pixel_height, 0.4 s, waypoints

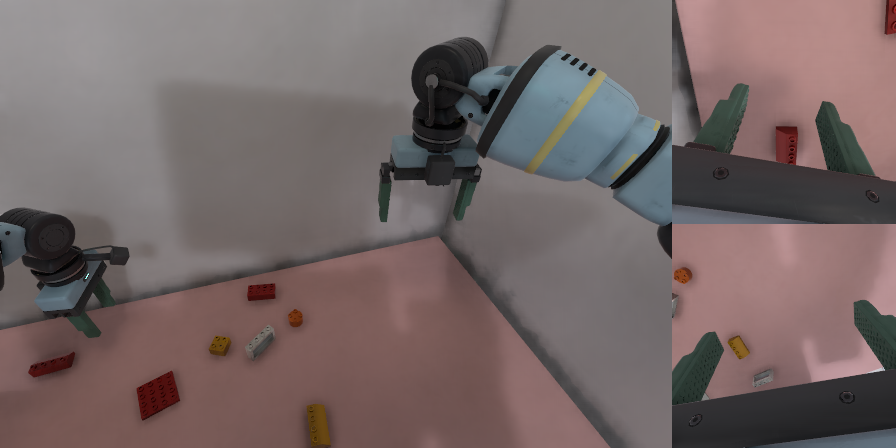R 136 319 419, 0 100 0, 100 0 3, 110. L -447 532 374, 0 100 0, 12 0 -99, 58. Base. Camera 634, 0 63 77, 100 0 0

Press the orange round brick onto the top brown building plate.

R420211315 L188308087500464499500 B500500500
